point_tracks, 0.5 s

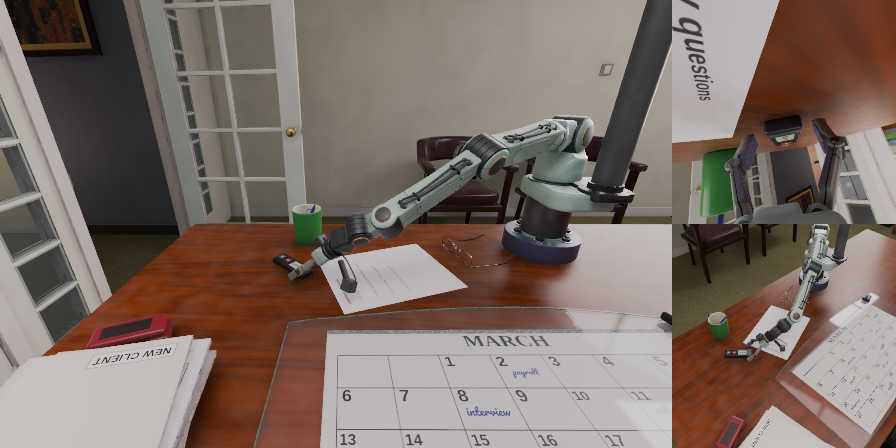R -72 101 720, -57 45 69, -61 33 -72, 62. Camera 397, -2 -92 -40
0: (333.2, 246.2, 0.637)
1: (315.6, 259.8, 0.750)
2: (291.0, 275.4, 0.690)

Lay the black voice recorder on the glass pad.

0: (333.6, 246.4, 0.637)
1: (311.5, 262.8, 0.738)
2: (296.3, 272.5, 0.701)
